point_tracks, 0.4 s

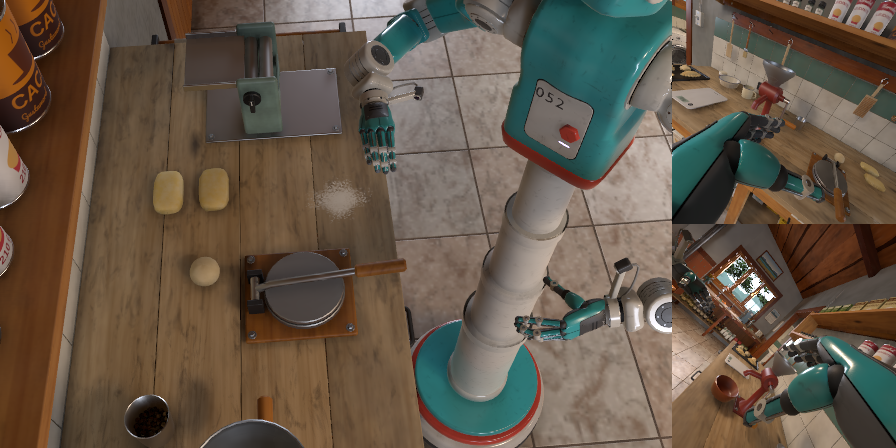R 79 -90 1095, 15 97 21, -4 22 -98, 63, tips 10 -8 81, 14 69 82, 3 70 83, -8 70 80, -19 69 68. L 271 106 1015, -77 -35 54, 60 -69 41, 63, tips 10 8 81, 14 -69 82, 3 -70 83, -8 -70 80, -19 -69 68. Camera 1221, -2 -54 -84
0: (377.1, 80.1, 1.070)
1: (387.5, 158.4, 1.135)
2: (389.4, 166.2, 1.054)
3: (0.010, -0.008, 0.081)
4: (0.014, 0.069, 0.082)
5: (0.003, 0.070, 0.083)
6: (-0.008, 0.070, 0.080)
7: (-0.019, 0.069, 0.068)
10: (619.5, 338.2, 0.950)
11: (548.6, 278.4, 1.032)
12: (518.7, 323.0, 0.998)
13: (0.010, 0.008, 0.081)
14: (0.014, -0.069, 0.082)
15: (0.003, -0.070, 0.083)
16: (-0.008, -0.070, 0.080)
17: (-0.019, -0.069, 0.068)

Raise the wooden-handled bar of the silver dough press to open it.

0: (376.0, 99.4, 1.103)
1: (386.2, 174.4, 1.169)
2: (387.9, 183.1, 1.087)
10: (610.0, 350.5, 0.984)
11: (542.0, 291.7, 1.066)
12: (512.9, 335.3, 1.031)
